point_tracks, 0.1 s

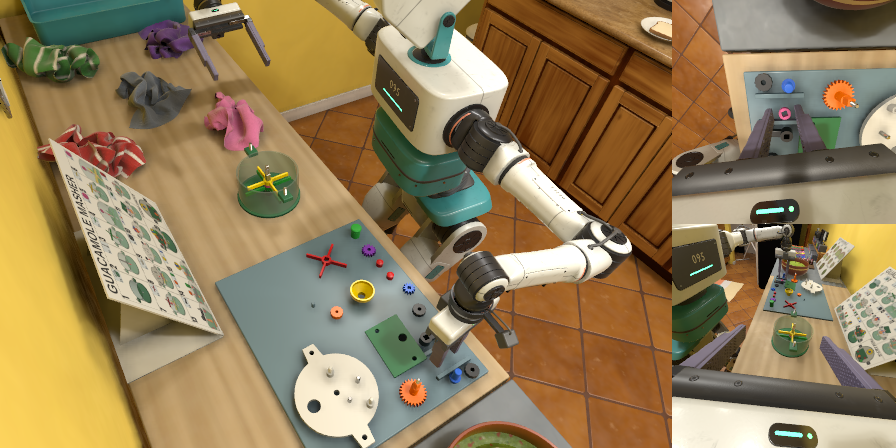R -235 -388 1188, 46 87 -16, -84 38 -39, 128. L 211 249 932, -5 65 75, -77 45 -44, 36. Base. Camera 893, 6 -66 -75
0: (219.1, 26.4, 1.207)
1: (266.7, 58.3, 1.216)
2: (211.7, 73.3, 1.159)
10: (459.1, 320.3, 0.842)
11: (433.8, 359.8, 0.920)
12: (453.5, 343.3, 0.945)
base: (0.000, 0.000, 0.000)

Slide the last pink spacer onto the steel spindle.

0: (219.2, 26.4, 1.207)
1: (266.8, 58.3, 1.216)
2: (211.7, 73.2, 1.159)
10: (458.2, 321.1, 0.845)
11: (432.9, 360.5, 0.923)
12: (452.5, 344.1, 0.948)
